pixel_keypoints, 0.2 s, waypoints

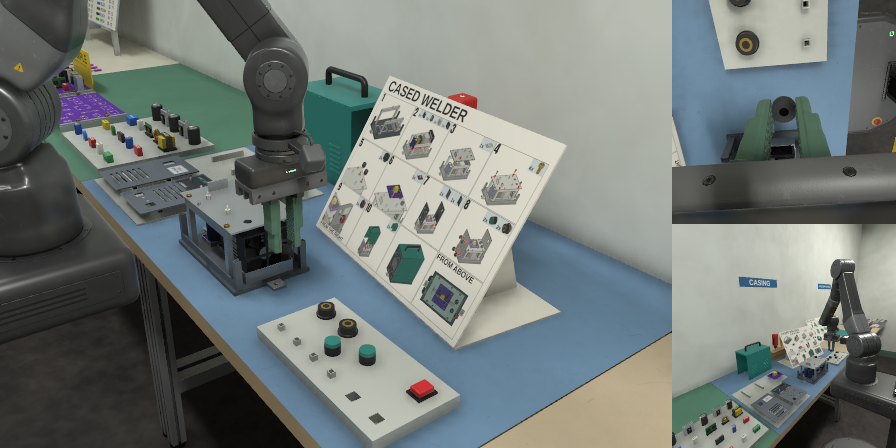R -69 21 883, 1 90 44, -82 25 -51, 19. Base. Camera 1339, 0 -90 -44

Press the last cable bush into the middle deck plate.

R428371543438490536426496547
